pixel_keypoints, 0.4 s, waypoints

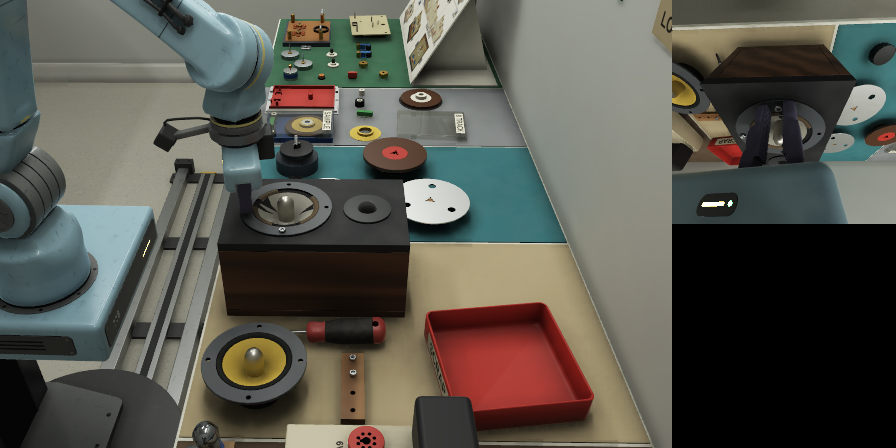R -121 -39 885, 1 80 59, -17 -58 79, 15. Base. Camera 641, -1 -80 -60

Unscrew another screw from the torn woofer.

R403334498402464502421446496 B500500500
